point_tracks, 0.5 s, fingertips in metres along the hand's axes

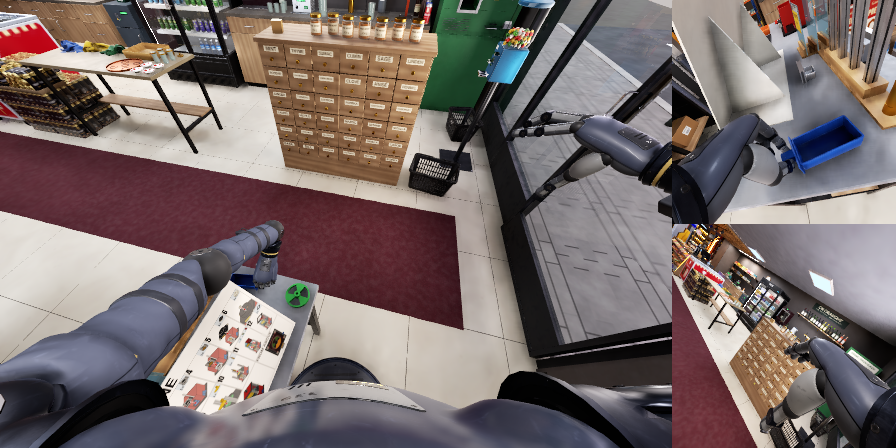R 363 -117 414, -25 8 96, -36 -93 -2, 96, tips 15 -12 123, 21 106 124, 4 106 125, -13 107 122, -28 104 102. L -280 214 834, -25 57 78, 6 -80 60, 1, tips 15 -35 124, 16 -57 125, 6 -44 69, -10 -40 61, -21 -40 55. Base. Head -1 53. Camera 825, 0 -60 -80
0: (630.2, 128.6, 0.299)
1: (542.2, 189.3, 0.415)
2: (520.6, 130.5, 0.413)
3 thumb: (0.015, -0.012, 0.123)
4 index: (0.021, 0.106, 0.124)
5 middle: (0.004, 0.106, 0.125)
6 ring: (-0.013, 0.107, 0.122)
7 little: (-0.028, 0.104, 0.102)
10: (259.5, 267.2, 0.740)
11: (260.6, 277.9, 0.840)
12: (259.2, 283.2, 0.828)
13 thumb: (0.015, -0.035, 0.124)
14 index: (0.016, -0.057, 0.125)
15 middle: (0.006, -0.044, 0.069)
16 ring: (-0.010, -0.040, 0.061)
17 little: (-0.021, -0.040, 0.055)
base: (0.000, 0.000, 0.000)
head: (-0.017, 0.929)

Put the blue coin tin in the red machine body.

0: (630.1, 128.5, 0.299)
1: (542.2, 189.3, 0.415)
2: (520.5, 130.5, 0.413)
10: (257.7, 264.2, 0.722)
11: (259.0, 275.6, 0.822)
12: (257.5, 280.8, 0.810)
13 thumb: (0.019, -0.065, 0.110)
14 index: (0.022, -0.029, 0.110)
15 middle: (0.006, -0.044, 0.064)
16 ring: (-0.010, -0.040, 0.058)
17 little: (-0.021, -0.041, 0.052)
